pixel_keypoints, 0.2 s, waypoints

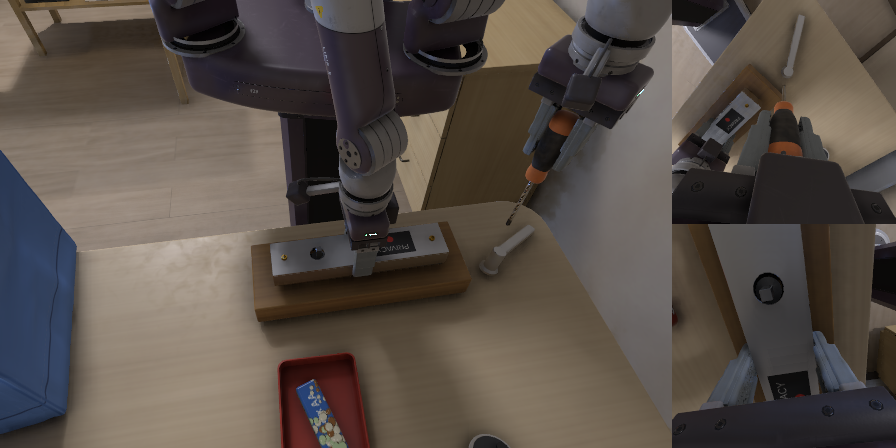R 34 41 663, -3 61 79, -17 -78 60, 58. L 262 -91 525, -2 61 79, 70 57 -42, 30. Base. Camera 621, 2 -62 -79

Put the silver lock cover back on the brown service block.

R529464497527568502518514493 L760255499727400503696376496 B500500500
